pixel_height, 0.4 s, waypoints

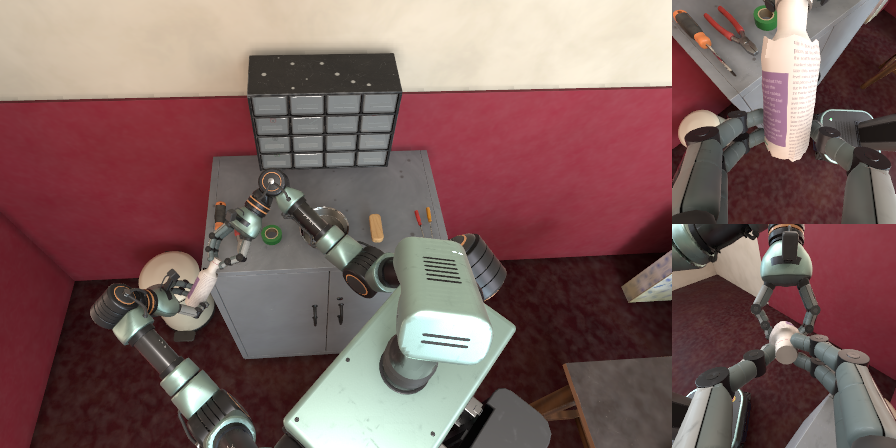R -257 974 517, -57 47 -68, -76 0 65, 14, tips 0 -16 144, 12 15 145, -12 16 146. L -320 1045 448, 43 79 43, 74 -4 -67, 41, tips 0 32 145, 12 -25 146, -12 -25 146. Camera 1167, 3 84 54, 100 -3 0

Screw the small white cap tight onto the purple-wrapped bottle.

R216261190514500489486t500527486i500480491m500476489 L194296122500500500485t500469490i500525491m500525490
